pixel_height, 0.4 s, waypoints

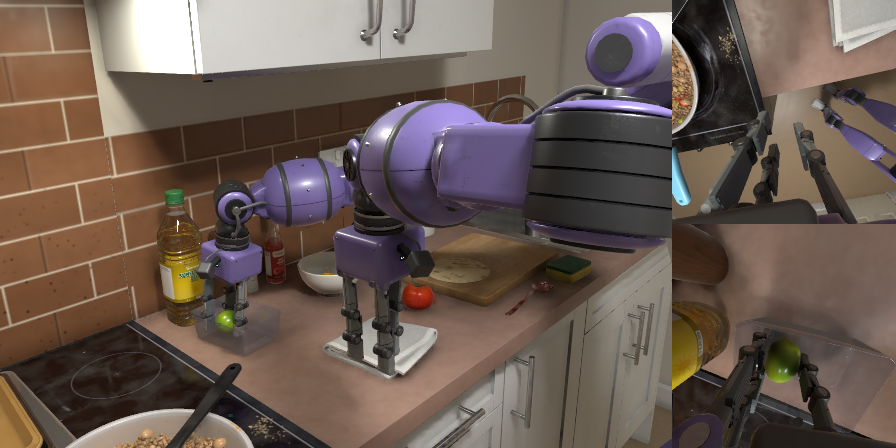R -228 530 1057, -13 99 6, 78 14 -61, 41. L 45 396 706, 0 100 0, 71 0 70, 30. Camera 562, -1 30 95, 100 4 0

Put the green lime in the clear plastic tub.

R228320032500500500515 L380344165
